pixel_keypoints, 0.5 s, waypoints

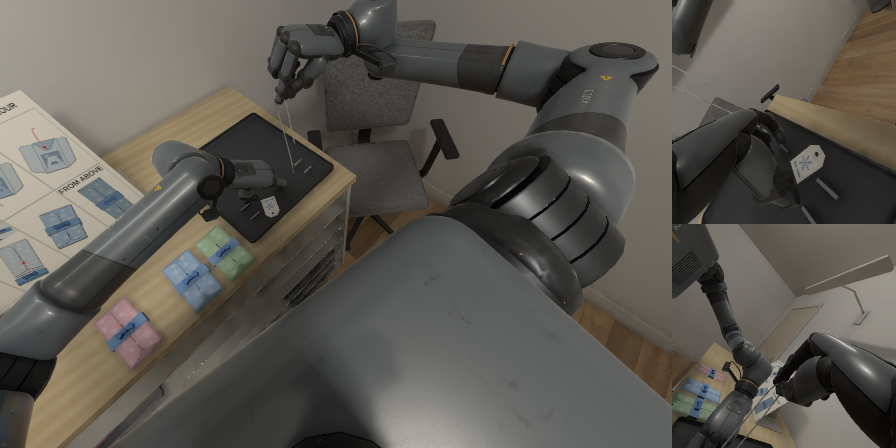R -100 -231 429, -63 62 46, -57 4 -82, 0, tips 15 41 123, 24 48 124, 6 45 63, -14 43 56. L -178 -75 618, -5 29 96, -90 41 -17, 24, tips 17 -19 107, 26 -74 109, 6 -44 75, -13 -40 67. Base. Camera 1419, 0 -45 -89

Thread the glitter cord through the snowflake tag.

R445156429430282484420279491t503511496i499489495m500500500r500500500 L419425514422464510440452512t500500500i500500500m500500500r500500500
